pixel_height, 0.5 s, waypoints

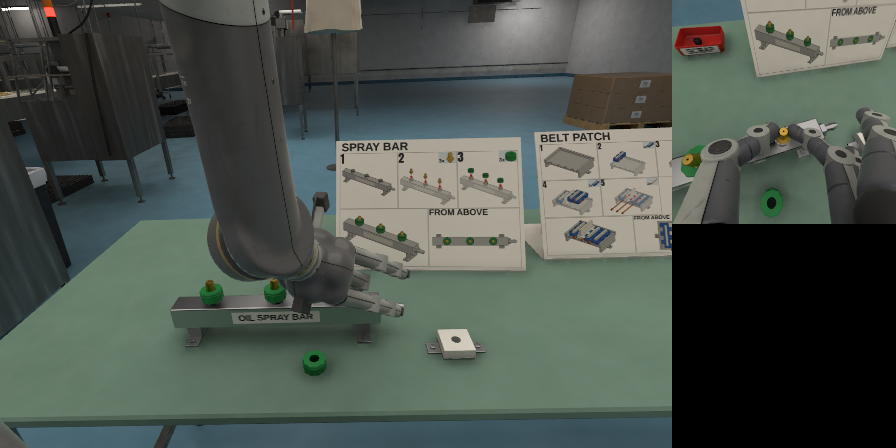R -8 350 524, 26 67 69, 94 -1 -34, 9, tips 0 -18 175, 30 101 173, 0 14 178, -30 100 174. Base. Camera 458, -2 42 91, 100 4 0

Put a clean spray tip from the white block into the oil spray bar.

R338280108500500500504t500497500i500494503m500503501r500496502 B500500500
